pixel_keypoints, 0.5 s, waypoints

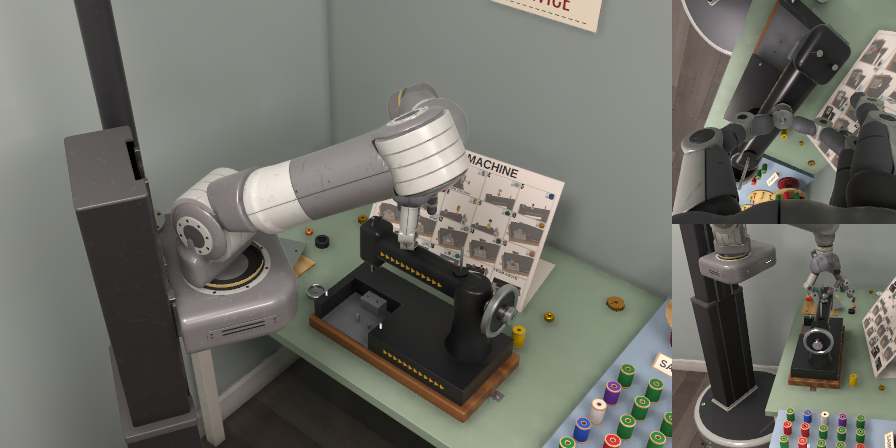R 146 19 1652, 2 78 63, 20 -62 76, 22, tips 0 -25 158, 30 95 176, 0 21 160, -30 94 176. Base. Camera 1321, -2 -78 -62

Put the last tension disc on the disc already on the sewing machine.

R576446505572526508574513501t500504499i500500500m500494497r500500500 B500500500
